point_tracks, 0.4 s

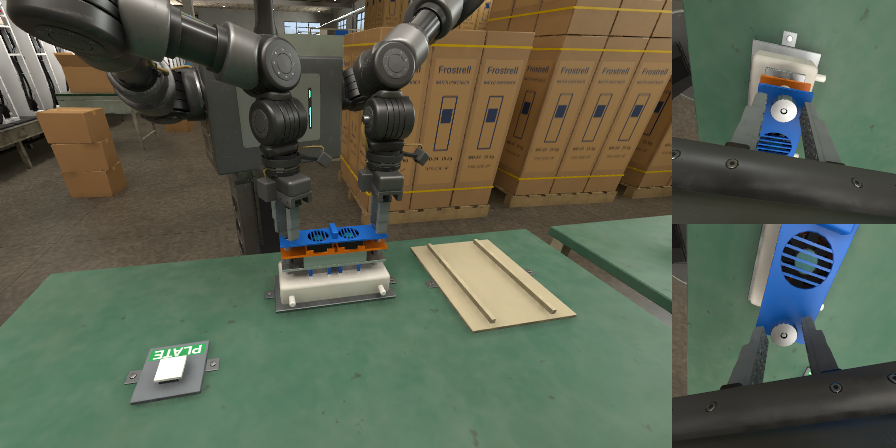R -98 11 616, -1 88 48, 67 36 -64, 35. L 88 -3 650, -2 87 48, 16 48 -86, 35. Base. Camera 472, 2 -88 -48
0: (281.3, 170.8, 0.558)
1: (277.8, 223.7, 0.633)
2: (293.8, 234.2, 0.598)
10: (382.3, 166.1, 0.592)
11: (380.9, 227.8, 0.626)
12: (373.5, 215.3, 0.674)
base: (0.000, 0.000, 0.000)

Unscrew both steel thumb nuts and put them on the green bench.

0: (281.4, 171.0, 0.558)
1: (286.2, 226.4, 0.625)
2: (284.8, 231.5, 0.607)
10: (382.4, 166.2, 0.592)
11: (375.1, 223.4, 0.643)
12: (379.3, 219.6, 0.658)
